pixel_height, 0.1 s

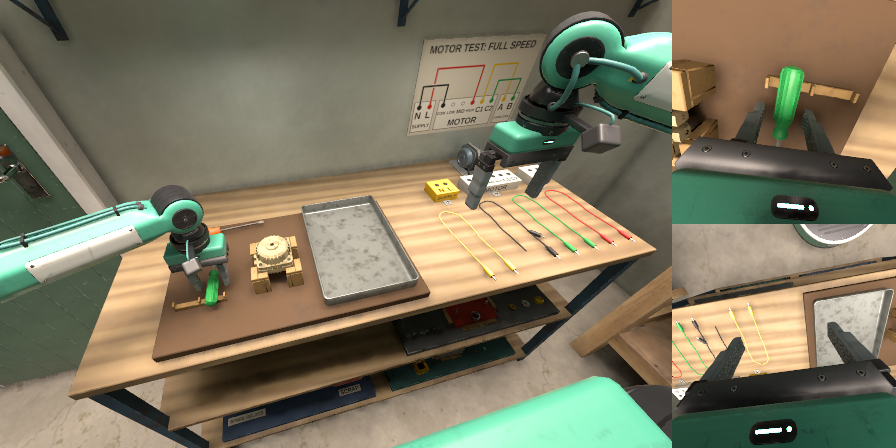R 283 279 374, 0 100 0, -97 0 -26, 110. L -284 528 375, 2 100 -5, -97 1 -25, 50. Base. Camera 580, 0 68 73, 100 0 0

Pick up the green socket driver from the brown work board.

R503194301500500500500 L212283043500500500500 B500500500
